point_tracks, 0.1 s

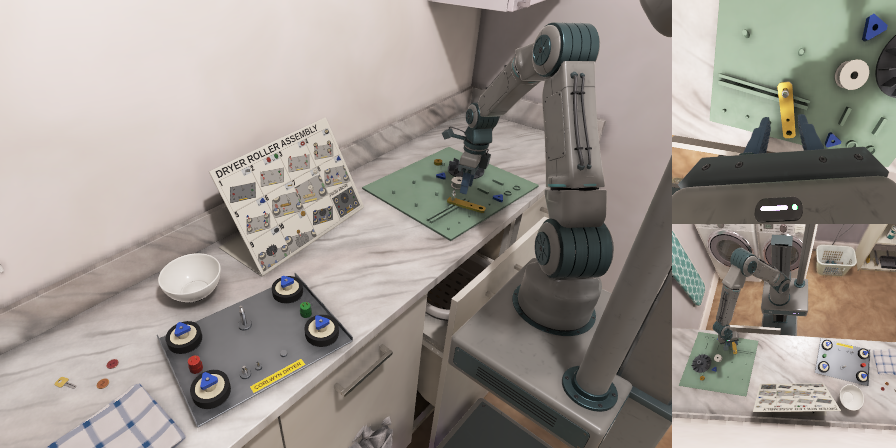R 388 -114 1378, -2 79 61, 49 -52 69, 39. Base. Camera 821, -4 -81 -59
0: (473.8, 148.9, 1.305)
1: (462.6, 189.5, 1.357)
2: (468.5, 180.2, 1.399)
base: (0.000, 0.000, 0.000)

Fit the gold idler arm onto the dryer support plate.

0: (474.2, 151.3, 1.312)
1: (463.3, 191.6, 1.365)
2: (469.3, 182.2, 1.406)
